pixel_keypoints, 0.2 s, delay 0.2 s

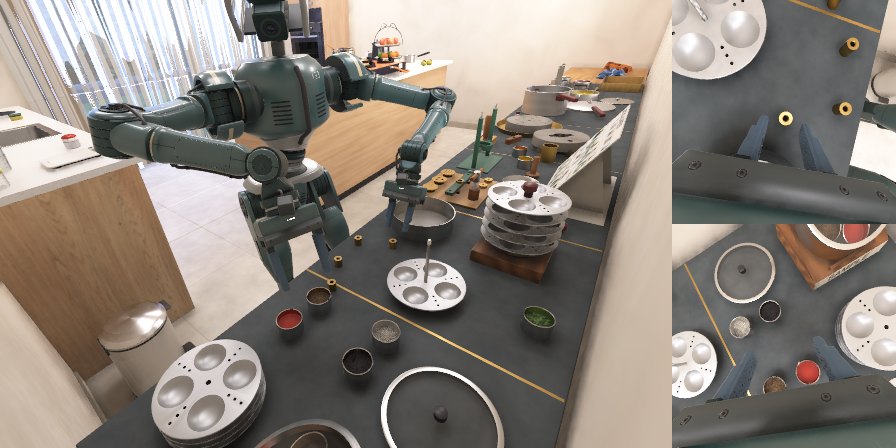R -55 93 606, 31 94 11, -85 33 -42, 76. L 175 4 945, -18 96 19, -81 -26 53, 42. Base. Camera 1350, -7 -85 -52

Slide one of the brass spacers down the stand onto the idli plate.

R401522454447606445393635457 L569446507550501510568511508 B500500500
